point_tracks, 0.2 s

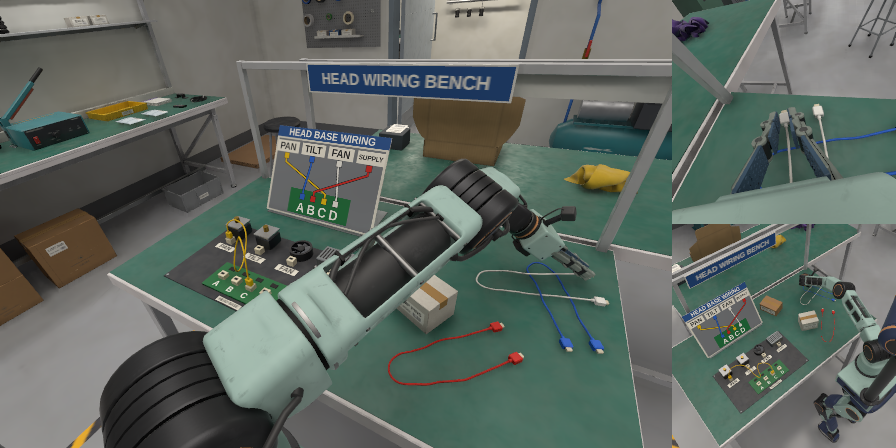R 575 104 766, 82 53 22, -15 56 -82, 17. Base. Camera 1408, -8 -82 -56
0: (545.2, 240.8, 0.740)
1: (576.5, 262.0, 0.781)
2: (583.8, 272.5, 0.751)
base: (0.000, 0.000, 0.000)

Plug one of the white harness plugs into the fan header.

0: (537.0, 220.8, 0.724)
1: (568.8, 250.7, 0.756)
2: (571.6, 256.2, 0.740)
